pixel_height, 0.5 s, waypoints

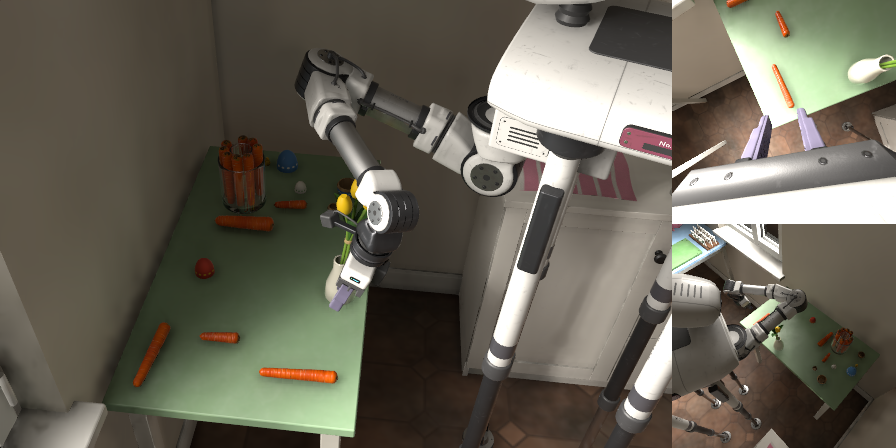R 33 903 824, -34 94 6, 29 4 96, 36. Base. Camera 1161, 2 67 75, 100 -3 0

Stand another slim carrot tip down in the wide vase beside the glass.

R334364052507476508500
